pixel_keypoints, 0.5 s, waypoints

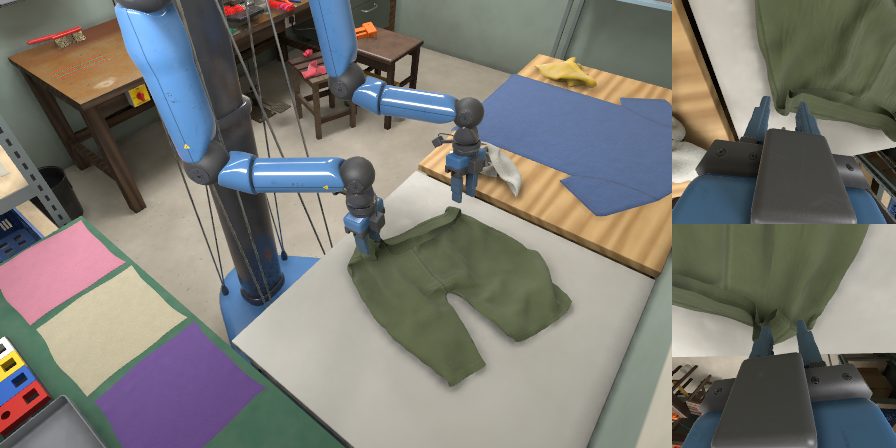R 81 45 1062, 17 66 74, -59 67 -46, 36. L 344 -80 1175, 11 85 52, -86 35 -39, 39. Base. Camera 1047, -3 -69 -72

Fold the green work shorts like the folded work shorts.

R523499490536518500530545508 L630389513618456505631450505 B500500500
